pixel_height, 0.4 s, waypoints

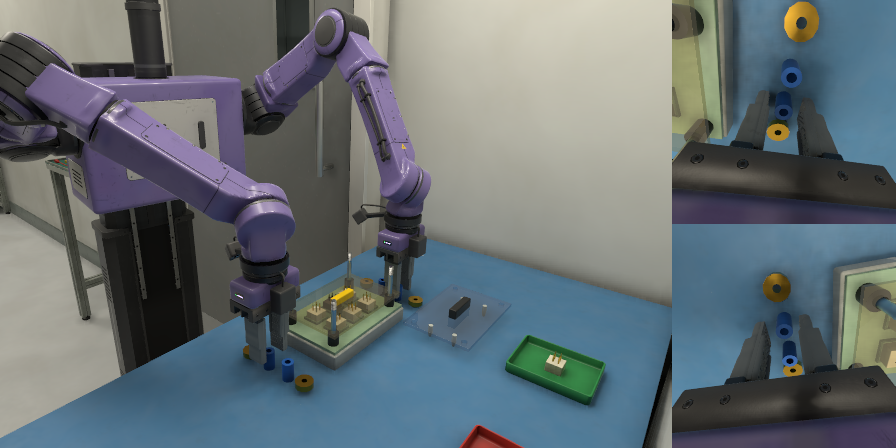R -97 419 590, 0 100 0, 63 0 78, 33. L 128 428 806, 0 100 0, 64 0 77, 33. Base. Camera 457, 0 35 94, 100 -1 0

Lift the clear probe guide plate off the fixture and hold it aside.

R279293119500431500500 L398263076500500500500 B500500500
